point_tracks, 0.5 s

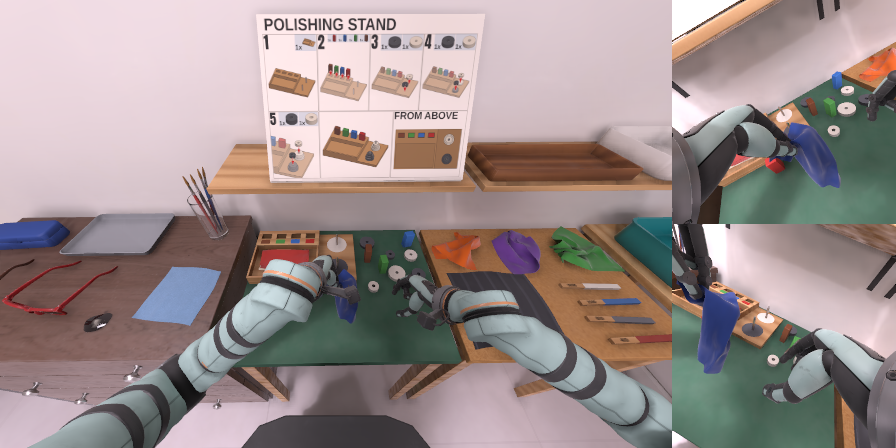R 140 176 508, -43 63 64, -1 -72 70, 24, tips 13 14 105, 13 64 105, 5 37 62. L 0 131 484, 34 65 68, 7 71 -70, 0, tips 13 -36 105, 13 -48 105, 5 -38 53. Base. Head 0 37. Camera 620, 0 -71 -71
0: (435.0, 274.9, 0.430)
1: (398.9, 310.0, 0.492)
2: (395.1, 291.5, 0.523)
3: (0.013, 0.014, 0.105)
4: (0.013, 0.064, 0.105)
5: (0.005, 0.037, 0.062)
10: (312.4, 252.6, 0.402)
11: (335.4, 287.8, 0.477)
12: (334.8, 279.5, 0.491)
13: (0.013, -0.036, 0.105)
14: (0.013, -0.048, 0.105)
15: (0.005, -0.038, 0.053)
base: (0.000, 0.000, 0.000)
head: (-0.002, 0.650)

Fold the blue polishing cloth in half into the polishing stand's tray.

0: (436.1, 271.8, 0.426)
1: (399.8, 308.2, 0.487)
2: (395.7, 289.6, 0.518)
3: (0.013, 0.014, 0.104)
10: (311.8, 249.1, 0.398)
11: (335.1, 285.2, 0.473)
12: (334.5, 276.8, 0.487)
13: (0.014, -0.052, 0.100)
14: (0.015, -0.035, 0.100)
15: (0.005, -0.038, 0.052)
